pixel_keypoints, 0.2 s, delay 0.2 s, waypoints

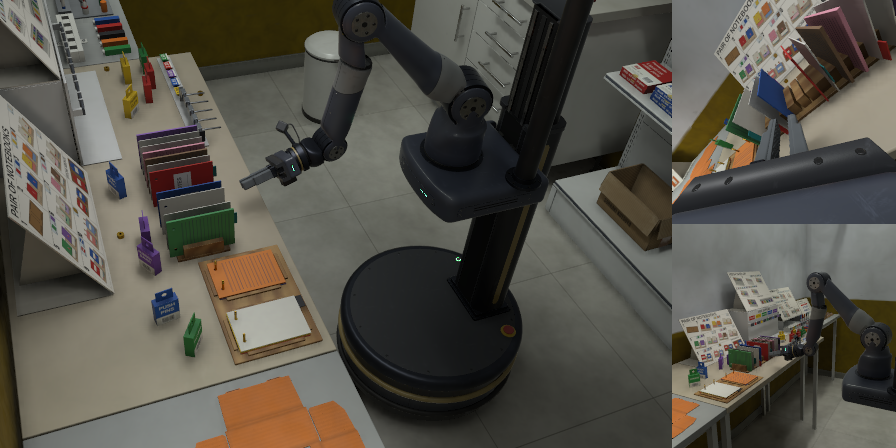R -211 -96 1706, -87 44 -19, -32 -24 92, 14. Base. Camera 1182, 7 -73 -68

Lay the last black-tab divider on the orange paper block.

R436370532394403537390395534 B500500500
